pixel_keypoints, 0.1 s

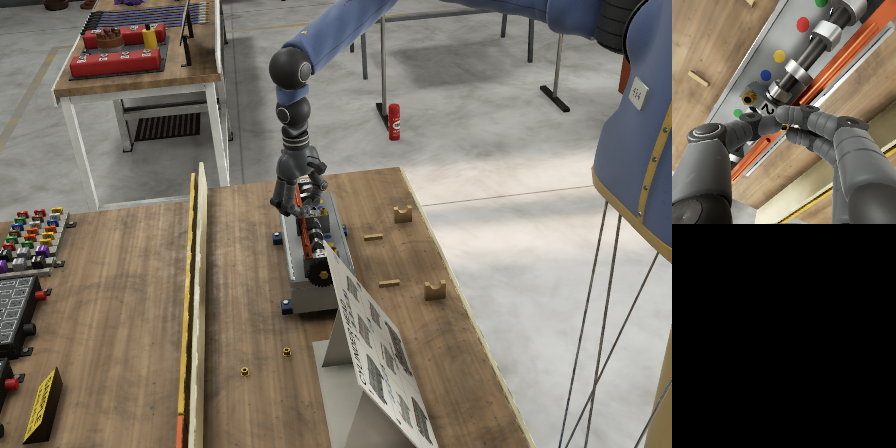R -80 -28 1779, 5 85 53, -72 40 -57, 0, tips 0 -14 160, 15 0 155, -15 14 161. Base. Camera 1081, -5 -85 -52

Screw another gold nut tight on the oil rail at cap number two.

R461415500469479499462484500t500517488i500497498m500482490 B500500500
